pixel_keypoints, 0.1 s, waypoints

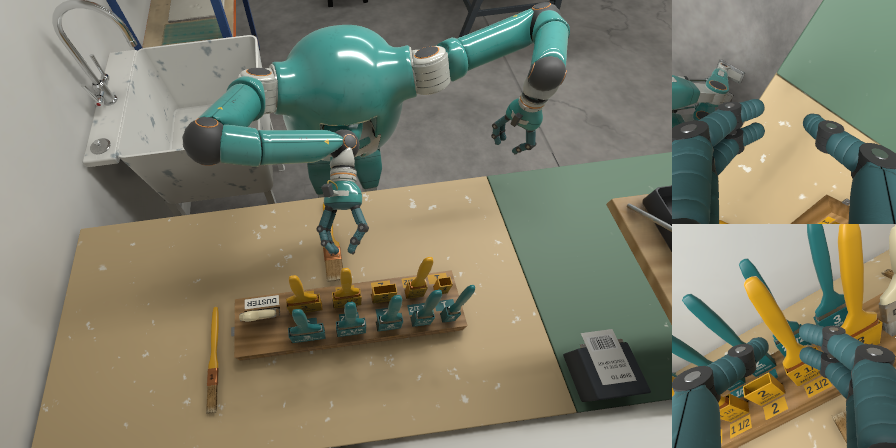R 14 52 849, -2 99 -11, -90 3 43, 27, tips 0 -22 145, 12 21 147, -12 21 147. L 474 -220 1040, 5 46 88, 62 68 -39, 33, tips 0 26 145, 12 -25 147, -12 -25 147. Base. Camera 1010, -5 -47 -88

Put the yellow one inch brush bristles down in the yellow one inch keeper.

R464455458466540489457529520t500499500i500501500m500501500 L688332498677387500664371497t500500500i500500500m500501500 B500500500
